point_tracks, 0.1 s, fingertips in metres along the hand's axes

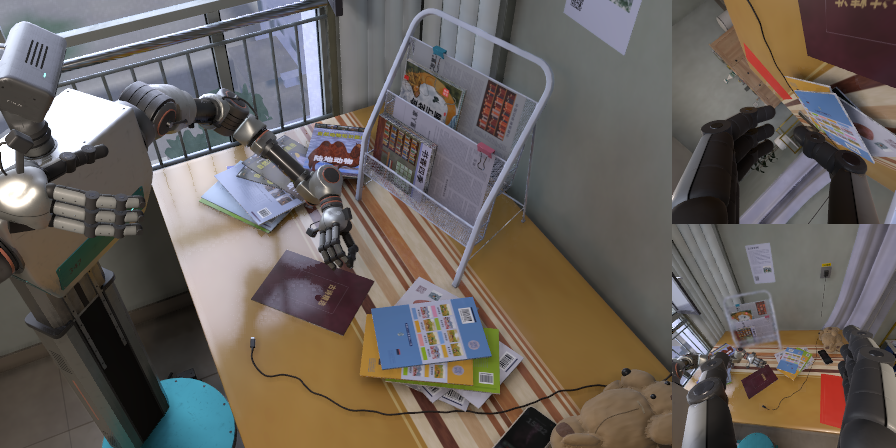R -301 -56 882, 82 -16 55, 51 63 -59, 126, tips 0 -75 145, 23 74 147, 0 74 147, -23 74 147. L 22 97 1685, 21 91 -36, 66 14 74, 21, tips 0 20 144, 23 -19 146, 0 -19 146, -23 -19 146. Base. Camera 1444, -4 -69 -72
0: (15.5, 193.7, 0.816)
1: (96.1, 151.6, 0.925)
2: (130.0, 215.4, 0.839)
3 thumb: (0.000, -0.075, 0.145)
4 index: (0.023, 0.074, 0.147)
5 middle: (0.000, 0.074, 0.147)
6 ring: (-0.023, 0.074, 0.147)
10: (333.8, 218.5, 1.728)
11: (348.5, 261.5, 1.700)
12: (338.1, 259.9, 1.670)
13 thumb: (0.000, 0.020, 0.144)
14 index: (0.023, -0.019, 0.146)
15 middle: (0.000, -0.019, 0.146)
16 ring: (-0.023, -0.019, 0.146)
base: (0.000, 0.000, 0.000)

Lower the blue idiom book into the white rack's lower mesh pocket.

0: (15.4, 193.8, 0.816)
1: (96.0, 151.6, 0.925)
2: (130.0, 215.5, 0.839)
10: (334.4, 221.6, 1.710)
11: (349.7, 265.7, 1.704)
12: (343.1, 264.9, 1.662)
13 thumb: (0.000, 0.022, 0.145)
14 index: (0.023, -0.021, 0.146)
15 middle: (0.000, -0.021, 0.146)
16 ring: (-0.023, -0.021, 0.146)
